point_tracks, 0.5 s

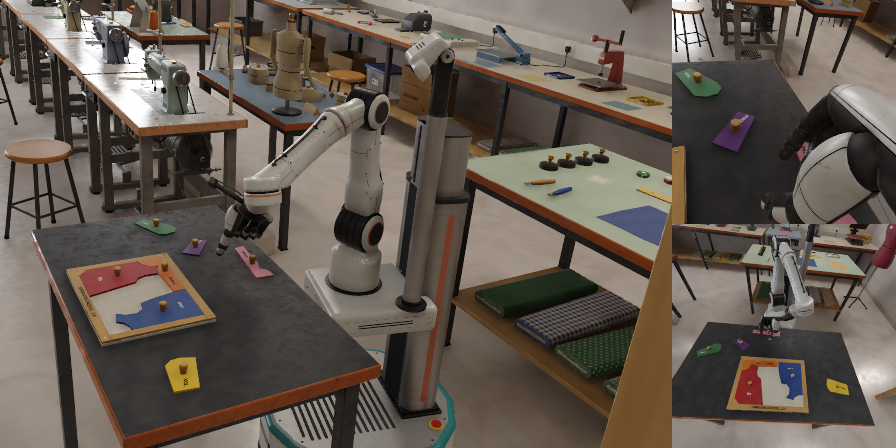R -296 50 1898, -48 76 43, 14 -42 90, 26, tips 21 33 177, 22 100 178, 9 62 105, -14 57 94, -31 55 85. Base. Camera 1711, 8 -91 -40
0: (243.2, 207.1, 1.846)
1: (221.6, 245.7, 1.877)
2: (226.3, 238.0, 1.918)
3: (0.021, 0.033, 0.177)
4: (0.022, 0.100, 0.178)
5: (0.009, 0.062, 0.105)
6: (-0.014, 0.057, 0.094)
7: (-0.031, 0.055, 0.085)
base: (0.000, 0.000, 0.000)

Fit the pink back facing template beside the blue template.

0: (272.6, 205.9, 1.891)
1: (252.3, 245.8, 1.911)
2: (252.0, 237.9, 1.952)
4: (0.021, 0.099, 0.178)
7: (-0.030, 0.055, 0.085)
